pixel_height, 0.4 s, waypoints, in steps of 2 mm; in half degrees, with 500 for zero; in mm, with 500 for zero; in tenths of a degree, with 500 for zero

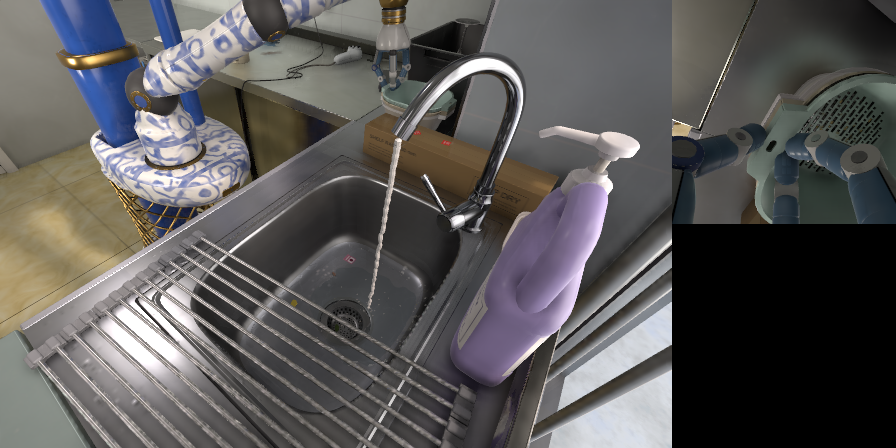R 164 335 903, 11 99 -8, 78 -13 -61, 11, tips 0 -23 147, 8 5 145, -5 5 146. Base. Camera 1234, 1 70 71, 100 -2 0

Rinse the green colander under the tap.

R392079456499500499513t500529484i471482474m530480471 B500500500
